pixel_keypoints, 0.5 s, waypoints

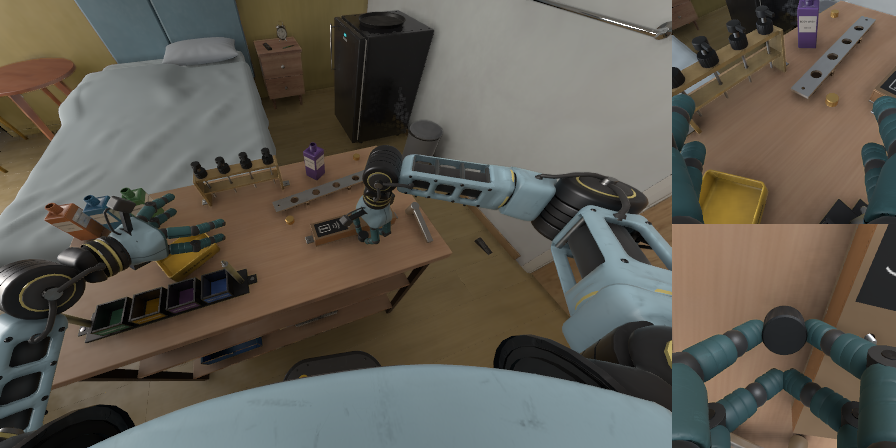R 90 22 603, 1 56 83, -53 -70 48, 21, tips 19 -18 130, 19 19 131, -19 5 126, -19 -6 127. L -298 -12 467, 36 -42 83, 89 41 -18, 112, tips 19 66 131, 19 -66 131, -19 -66 131, -19 66 131. Base. Camera 568, 0 -57 -82

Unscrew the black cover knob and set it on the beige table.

R544509516540551518536540508t500518492i500470486m500486492r500515492 L292533499382509499333471499 B500500500
